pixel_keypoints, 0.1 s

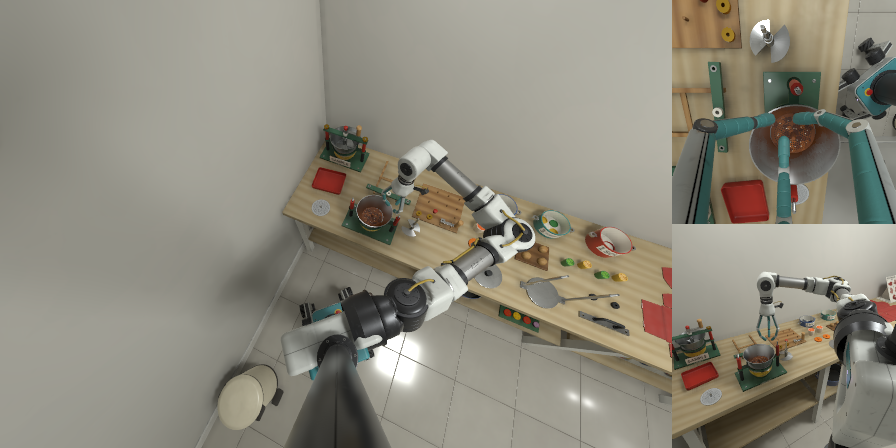R 253 -80 988, 2 40 92, -80 55 -23, 27, tips 0 -20 200, 17 10 200, -17 10 199. Camera 1893, -1 -40 -92

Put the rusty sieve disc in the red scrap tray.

R547451523547466522537477519t500500500i500500500m499501500
